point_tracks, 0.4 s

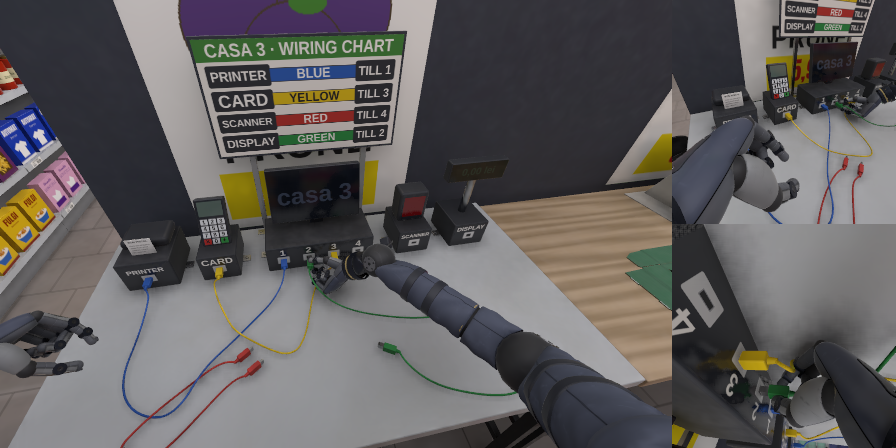R -64 108 789, -83 -29 47, -3 87 49, 1, tips 15 37 124, 16 60 125, 7 45 63, -11 43 57, -22 41 51. L -406 203 465, 64 52 57, 4 72 -70, 13, tips 14 -27 124, 15 -67 125, 7 -44 74, -10 -40 66, -21 -39 59. Base. Head -12 40. Camera 631, 0 -77 -64
0: (349.2, 279.9, 0.733)
1: (311.2, 259.8, 0.784)
2: (311.3, 266.0, 0.794)
3: (0.015, 0.037, 0.124)
4: (0.016, 0.060, 0.125)
5: (0.007, 0.045, 0.063)
6: (-0.011, 0.043, 0.057)
7: (-0.022, 0.041, 0.051)
10: (-20.7, 326.9, 0.397)
11: (73.7, 361.5, 0.453)
12: (85.6, 340.2, 0.476)
13: (0.014, -0.027, 0.124)
14: (0.015, -0.067, 0.125)
15: (0.007, -0.044, 0.074)
16: (-0.010, -0.040, 0.066)
17: (-0.021, -0.039, 0.059)
base: (0.000, 0.000, 0.000)
head: (-0.214, 0.694)

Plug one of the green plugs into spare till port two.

0: (350.4, 278.7, 0.732)
1: (311.1, 260.9, 0.781)
2: (311.4, 266.9, 0.791)
3: (0.016, 0.044, 0.122)
4: (0.017, 0.052, 0.123)
5: (0.007, 0.045, 0.064)
6: (-0.011, 0.043, 0.056)
7: (-0.022, 0.042, 0.050)
10: (-20.4, 326.7, 0.397)
11: (73.9, 361.4, 0.453)
12: (85.8, 340.1, 0.476)
14: (0.015, -0.067, 0.126)
15: (0.006, -0.044, 0.074)
17: (-0.022, -0.039, 0.059)
